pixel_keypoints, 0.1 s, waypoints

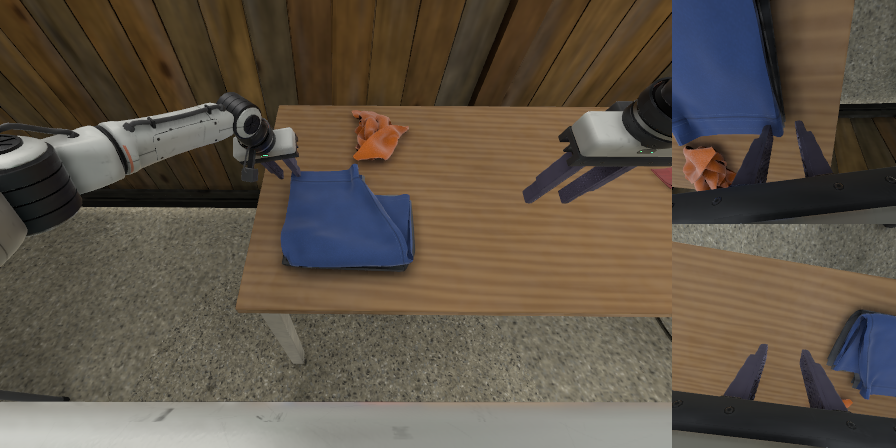R 354 -50 478, 0 36 93, -100 0 0, 49. L -123 -134 748, 18 21 96, -98 11 16, 34. Base. Head 0 55. Camera 1351, 0 -58 -81

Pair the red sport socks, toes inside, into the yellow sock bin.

R775390501 L429390499438424499458419499 B500500500 E500503
